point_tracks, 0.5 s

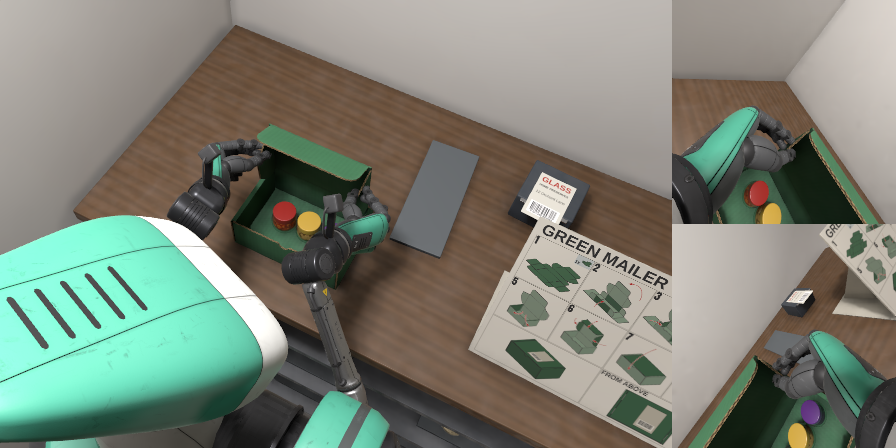R 46 -49 1123, -9 -58 81, 97 13 20, 3, tips 17 35 124, 25 52 126, 7 54 125, -10 43 56, -22 42 51. L -138 -128 1161, 75 -23 62, 62 58 -53, 5, tips 18 -37 125, 25 -56 127, 7 -57 127, -10 -43 56, -22 -42 51. Base. Camera 1124, 5 -52 -85
0: (370.1, 236.2, 1.026)
1: (354.9, 194.6, 1.121)
2: (367.3, 196.3, 1.125)
3: (0.017, 0.035, 0.124)
4: (0.025, 0.052, 0.126)
5: (0.007, 0.054, 0.125)
6: (-0.010, 0.043, 0.056)
7: (-0.022, 0.042, 0.051)
10: (201.4, 163.9, 1.086)
11: (263.0, 156.2, 1.154)
12: (255.5, 149.1, 1.167)
13: (0.018, -0.037, 0.125)
14: (0.025, -0.056, 0.127)
15: (0.007, -0.057, 0.127)
16: (-0.010, -0.043, 0.056)
17: (-0.022, -0.042, 0.051)
base: (0.000, 0.000, 0.000)

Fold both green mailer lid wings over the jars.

0: (357.1, 255.8, 1.032)
1: (342.5, 213.4, 1.128)
2: (353.4, 214.7, 1.132)
3: (0.020, 0.049, 0.120)
4: (0.022, 0.042, 0.123)
5: (0.006, 0.047, 0.122)
7: (-0.021, 0.042, 0.051)
10: (198.7, 187.4, 1.095)
11: (259.8, 179.1, 1.164)
12: (253.9, 173.2, 1.175)
13: (0.016, -0.051, 0.120)
14: (0.022, -0.045, 0.123)
15: (0.006, -0.045, 0.122)
16: (-0.010, -0.044, 0.055)
